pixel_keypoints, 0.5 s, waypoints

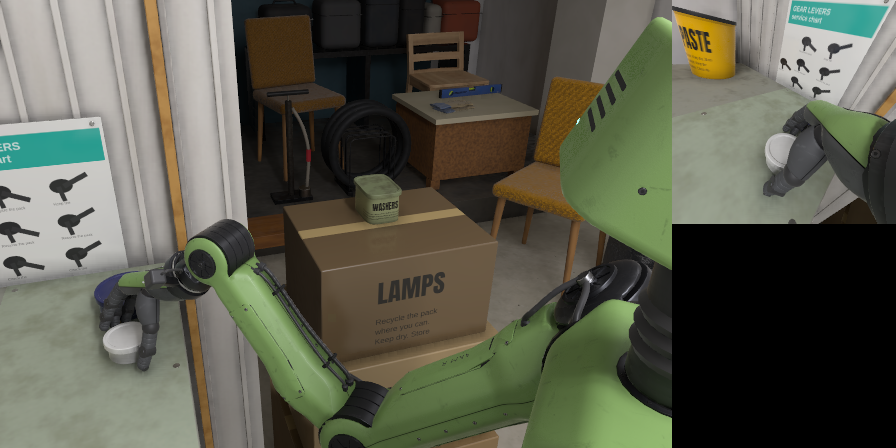R -296 164 810, -36 90 25, -70 -43 57, 85, tips 15 -3 124, 21 97 126, 4 96 125, -13 97 121. Camera 1483, 0 -89 -45

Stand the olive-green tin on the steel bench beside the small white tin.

R341486500331630499300568511t500501500i500500499m500500500r500501500
